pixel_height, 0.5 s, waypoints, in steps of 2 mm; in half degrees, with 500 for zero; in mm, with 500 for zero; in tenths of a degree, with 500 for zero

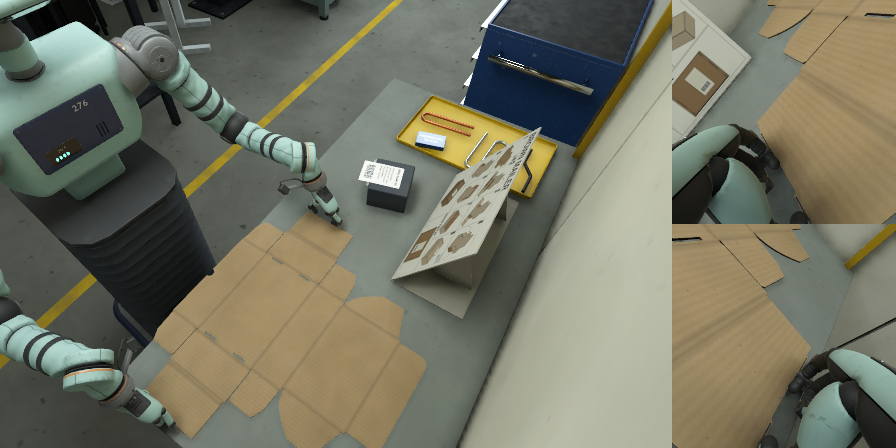R -367 951 195, -12 99 8, 81 15 -56, 29, tips 13 11 91, 13 68 91, 5 36 63. L -27 951 696, -12 99 9, -82 -15 55, 30, tips 13 -10 91, 13 -68 91, 5 -37 62. Base. Camera 1773, 0 81 58, 100 -1 0

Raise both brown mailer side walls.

R157407417501499501501t500500500i500502502m500500500 L322217417500501501501t500501500i500499501m500500501
